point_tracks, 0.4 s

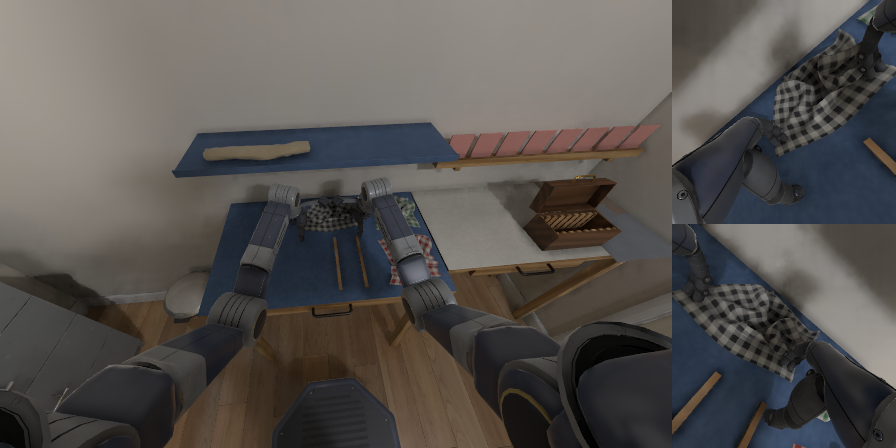R 78 6 817, 0 79 62, -14 -61 78, 69, tips 15 5 124, 24 90 125, 7 88 125, -10 40 66, -21 39 60. L -120 21 804, 4 78 62, 6 62 -78, 69, tips 15 -5 125, 24 -89 125, 6 -89 125, -10 -40 66, -21 -39 60. Base. Head -6 49. Camera 1442, 0 -66 -75
0: (358.4, 196.5, 0.743)
1: (359.1, 232.7, 0.783)
2: (353.8, 217.5, 0.852)
3: (0.015, 0.005, 0.124)
4: (0.024, 0.090, 0.125)
5: (0.007, 0.088, 0.125)
6: (-0.010, 0.040, 0.066)
7: (-0.021, 0.039, 0.060)
10: (296.9, 200.6, 0.730)
11: (300.9, 237.1, 0.770)
12: (302.3, 221.3, 0.839)
13: (0.015, -0.005, 0.125)
14: (0.024, -0.089, 0.125)
15: (0.006, -0.089, 0.125)
16: (-0.010, -0.040, 0.066)
17: (-0.021, -0.039, 0.060)
base: (0.000, 0.000, 0.000)
head: (-0.099, 0.850)

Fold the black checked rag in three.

0: (358.4, 196.7, 0.745)
1: (359.2, 233.1, 0.783)
2: (353.8, 217.7, 0.854)
5: (0.006, 0.092, 0.126)
10: (296.9, 200.9, 0.732)
11: (300.9, 237.6, 0.770)
12: (302.2, 221.5, 0.842)
13: (0.015, -0.004, 0.125)
14: (0.024, -0.088, 0.126)
15: (0.006, -0.092, 0.125)
base: (0.000, 0.001, 0.000)
head: (-0.101, 0.850)
